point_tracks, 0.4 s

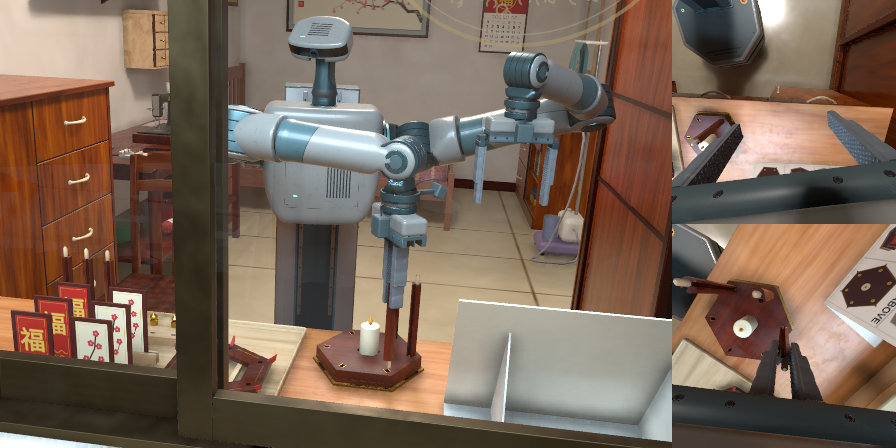R 103 135 1249, -4 96 28, 37 28 -89, 17. L 361 -53 1420, -4 96 28, 100 3 6, 128. Base. Camera 655, 4 -96 -28
0: (396.2, 234.5, 1.215)
1: (387.4, 293.8, 1.265)
2: (396.3, 301.3, 1.233)
10: (516.6, 139.5, 1.386)
11: (544.8, 198.2, 1.425)
12: (474.4, 196.2, 1.415)
base: (0.000, 0.000, 0.000)

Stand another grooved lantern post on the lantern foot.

0: (395.3, 236.3, 1.216)
1: (388.5, 297.2, 1.258)
2: (393.4, 301.3, 1.241)
10: (516.5, 139.5, 1.386)
11: (544.7, 198.2, 1.425)
12: (474.3, 196.2, 1.415)
